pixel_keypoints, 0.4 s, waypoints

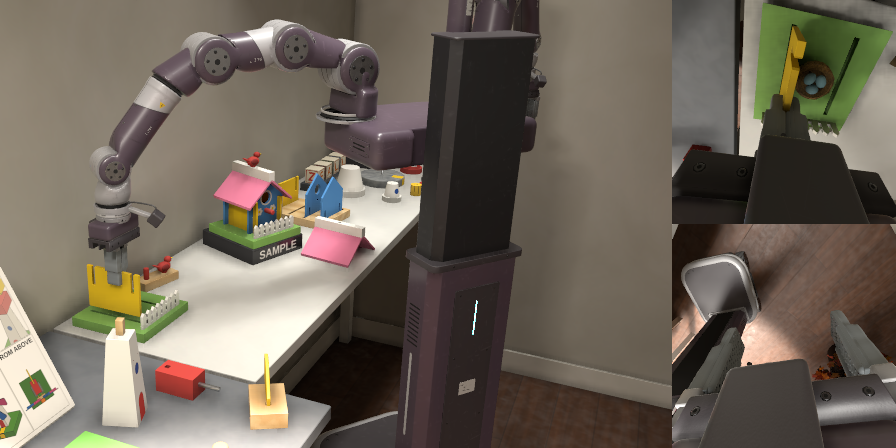R 490 -273 2097, -4 94 35, 86 -15 49, 94. L -426 103 1500, -4 94 34, 36 -31 88, 5. Base. Camera 734, 4 -94 -34

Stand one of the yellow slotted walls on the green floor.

R683283500662352500693347500 L279491501286575499279580502 B500500500
